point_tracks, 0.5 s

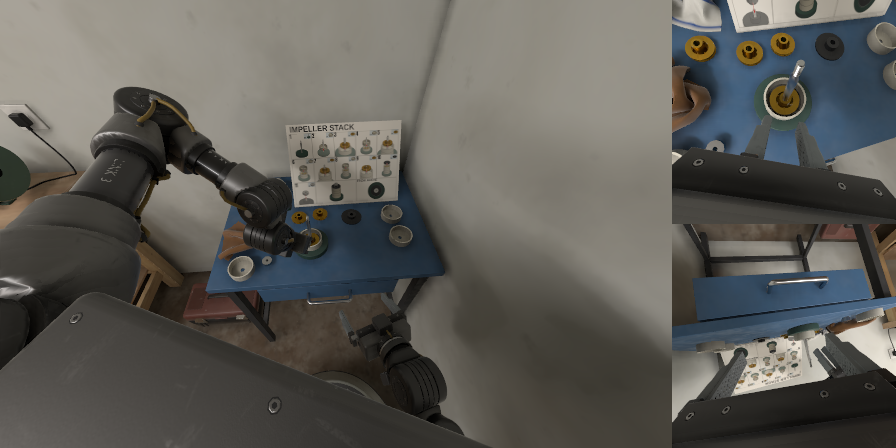R 73 215 584, -34 -32 88, -92 29 -25, 110. L -105 54 681, 19 15 97, 94 27 -23, 34. Base. Head 18 50. Camera 1455, 0 -64 -77
0: (388.8, 343.3, 0.478)
1: (385.2, 297.0, 0.600)
2: (340.1, 316.2, 0.568)
10: (283.6, 237.4, 0.564)
11: (308.2, 243.5, 0.674)
12: (292.0, 238.3, 0.687)
base: (0.000, 0.000, 0.000)
head: (0.313, 0.874)

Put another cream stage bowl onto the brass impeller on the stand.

0: (389.0, 343.4, 0.478)
1: (385.4, 297.1, 0.600)
2: (340.3, 316.3, 0.568)
10: (316.5, 236.3, 0.558)
11: (346.2, 245.8, 0.661)
12: (309.4, 234.4, 0.688)
